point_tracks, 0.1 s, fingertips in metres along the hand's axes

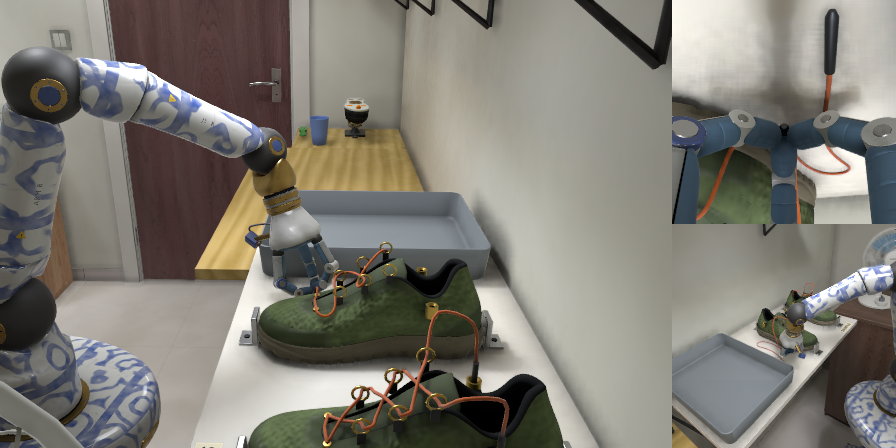R -34 114 963, 33 93 14, 82 -36 45, 1, tips 0 -11 132, 9 7 132, -4 2 130. Base. Camera 1567, 1 -93 -37
0: (290.1, 224.5, 0.945)
1: (309.1, 293.9, 0.958)
2: (319.7, 288.7, 0.967)
3 thumb: (0.000, -0.011, 0.132)
4 index: (0.009, 0.007, 0.132)
5 middle: (-0.004, 0.002, 0.130)
base: (0.000, 0.000, 0.000)

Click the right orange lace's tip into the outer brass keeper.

0: (289.1, 222.6, 0.946)
1: (308.4, 291.9, 0.959)
2: (318.4, 287.0, 0.967)
3 thumb: (0.000, -0.006, 0.129)
4 index: (0.003, 0.002, 0.127)
5 middle: (0.000, 0.000, 0.128)
